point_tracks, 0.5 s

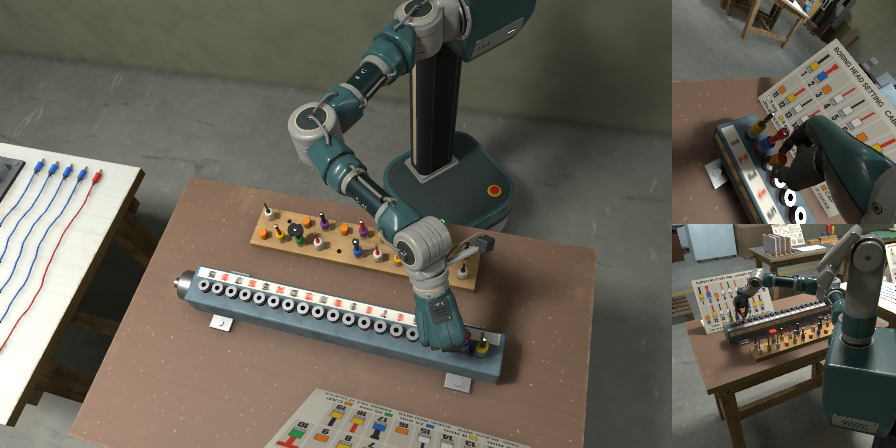R 202 207 956, 13 48 87, 24 84 -49, 6, tips 15 32 124, 16 61 125, 7 45 62, -10 43 56, -22 42 51. Base. Camera 1874, -13 -47 -87
0: (450.0, 315.2, 0.851)
1: (443.3, 329.8, 0.962)
2: (448.2, 343.3, 0.949)
3: (0.015, 0.032, 0.124)
4: (0.016, 0.061, 0.125)
5: (0.007, 0.045, 0.062)
6: (-0.010, 0.043, 0.056)
7: (-0.022, 0.042, 0.051)
base: (0.000, 0.000, 0.000)

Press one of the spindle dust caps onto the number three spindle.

0: (449.6, 317.9, 0.863)
1: (443.5, 333.6, 0.972)
2: (447.2, 343.9, 0.962)
3: (0.019, 0.059, 0.113)
4: (0.021, 0.033, 0.113)
5: (0.007, 0.045, 0.063)
